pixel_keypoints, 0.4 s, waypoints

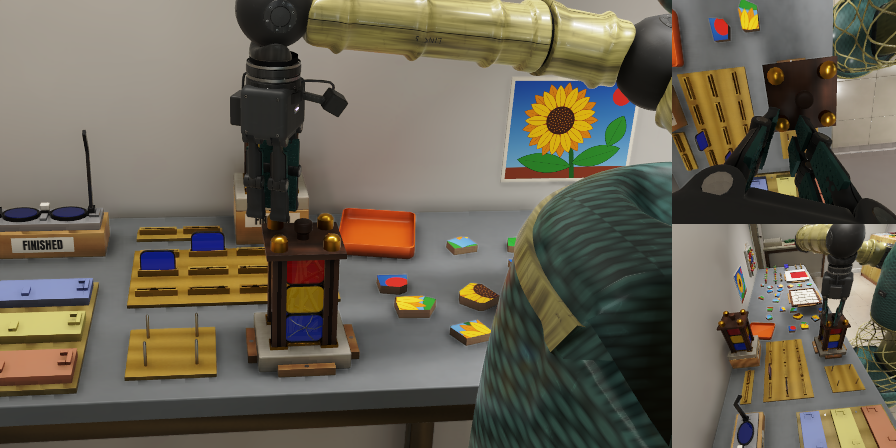R -77 -30 1153, -3 92 40, -27 38 -89, 25. Base. Camera 1426, 3 -92 -40

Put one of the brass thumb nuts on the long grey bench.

R436315498452453489419461506 B500500500
